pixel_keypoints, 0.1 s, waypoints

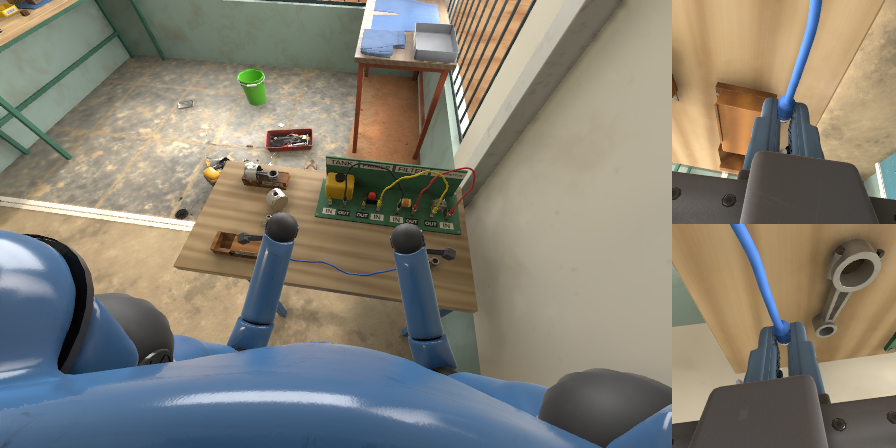R 256 134 776, 40 44 80, 1 -88 48, 12. L -199 100 797, -32 41 86, -15 87 -47, 12. Base. Camera 808, 0 -52 -85

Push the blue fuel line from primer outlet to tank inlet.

R592542432585563463585553454 L425523440434545464434536455 B501500500
